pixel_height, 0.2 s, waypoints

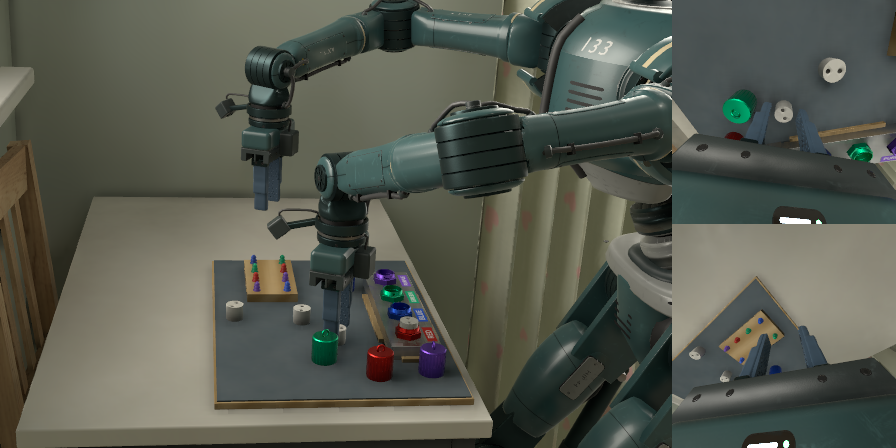R -84 503 1532, 1 100 0, 32 0 95, 40. L 30 583 1245, 0 100 0, 32 0 95, 36. Base. Camera 622, 2 33 94, 100 -5 0

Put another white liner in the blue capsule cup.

R266197119 L336323039500500501480 B500500500
